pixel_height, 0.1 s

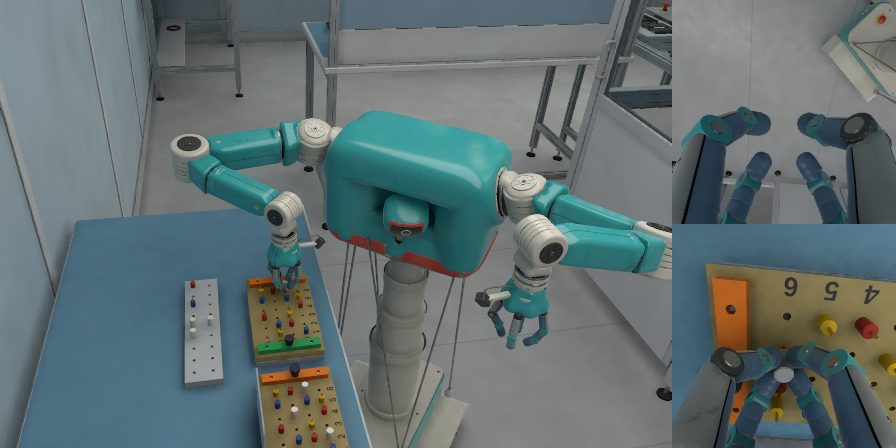R -91 983 1184, 1 100 1, -47 1 -88, 10, tips 0 -12 123, 11 0 124, 0 12 123, -12 0 123. L 358 802 833, 0 100 -1, -89 0 46, 32, tips 0 22 123, 22 0 123, 0 -23 124, -23 0 123. Base. Camera 1045, 2 56 83, 100 -4 0

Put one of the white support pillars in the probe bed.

R284284054500500500490t500504498i494500497m500495498r506500498 L514334243500500500501t500500500i500500500m500500500r500500500 B500500500
